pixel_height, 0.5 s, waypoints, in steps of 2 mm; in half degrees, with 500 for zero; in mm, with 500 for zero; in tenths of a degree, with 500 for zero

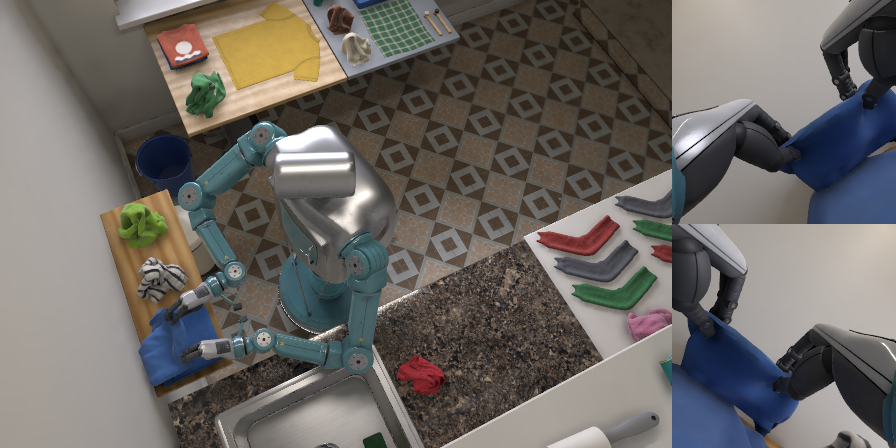R -438 1497 339, -71 46 -53, -39 -89 -25, 3, tips 7 30 124, 21 45 124, 4 51 127. L -385 1497 232, -85 47 -23, 44 88 16, 0, tips 20 -34 124, 22 -52 126, 4 -47 125. Base. Camera 2539, 3 92 40, 100 -3 0

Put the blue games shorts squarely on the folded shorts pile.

R185315511499500502497t514550472i496472481m502480488 L199353511499500504499t503453471i494536478m501515490 B500500500
